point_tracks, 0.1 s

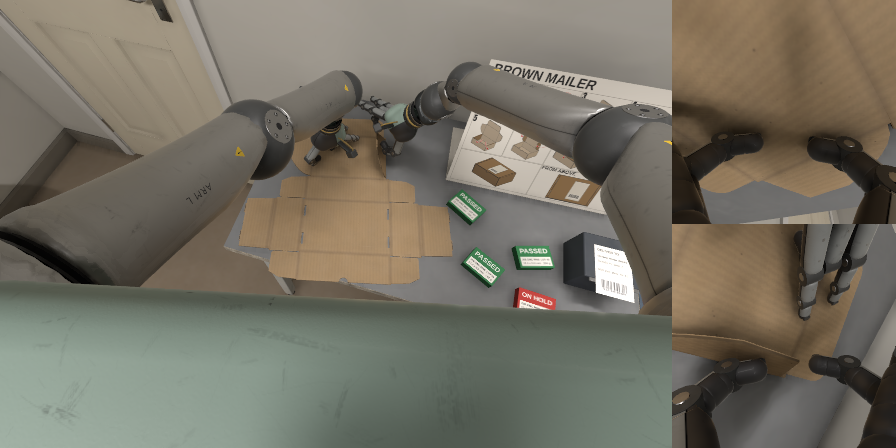R 118 -240 874, -43 8 90, -38 -92 -10, 33, tips 0 -23 128, 23 101 131, 0 28 130, -23 101 131. L -31 -200 911, -9 28 96, -73 63 -25, 34, tips 0 28 125, 23 -103 129, 0 -24 128, -23 -100 131. Base. Head 3 66. Camera 747, 0 -41 -91
0: (404.7, 120.2, 0.766)
1: (381.1, 145.3, 0.877)
2: (374.0, 127.1, 0.871)
3: (0.000, -0.023, 0.128)
4: (0.023, 0.101, 0.131)
5: (0.000, 0.028, 0.130)
6: (-0.023, 0.101, 0.131)
10: (327.0, 130.5, 0.797)
11: (317.1, 159.1, 0.905)
12: (331.1, 148.2, 0.918)
13: (0.000, 0.028, 0.125)
14: (0.023, -0.103, 0.129)
15: (0.000, -0.024, 0.128)
16: (-0.023, -0.100, 0.131)
base: (0.000, 0.000, 0.000)
head: (0.054, 1.144)

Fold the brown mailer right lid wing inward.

0: (399.0, 125.5, 0.783)
1: (372.8, 147.6, 0.890)
2: (369.7, 128.3, 0.887)
3: (0.000, -0.023, 0.127)
4: (0.023, 0.103, 0.129)
5: (0.000, 0.028, 0.131)
6: (-0.023, 0.103, 0.129)
10: (326.4, 135.1, 0.806)
11: (315.9, 163.5, 0.913)
12: (330.9, 151.9, 0.929)
13: (0.000, 0.029, 0.129)
14: (0.023, -0.101, 0.131)
15: (0.000, -0.026, 0.130)
head: (0.052, 1.141)
